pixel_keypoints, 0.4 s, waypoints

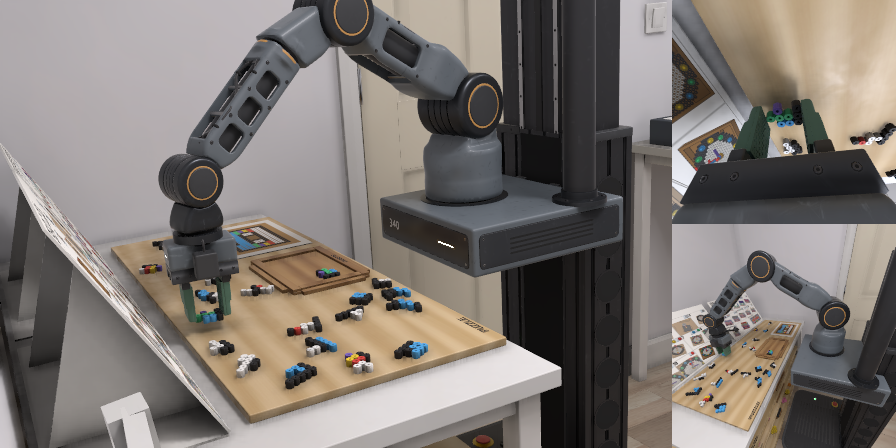R -187 121 1111, 8 96 25, 93 -16 32, 39. Base. Camera 1208, -8 -96 -25

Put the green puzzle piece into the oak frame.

R386471558381590550409575563
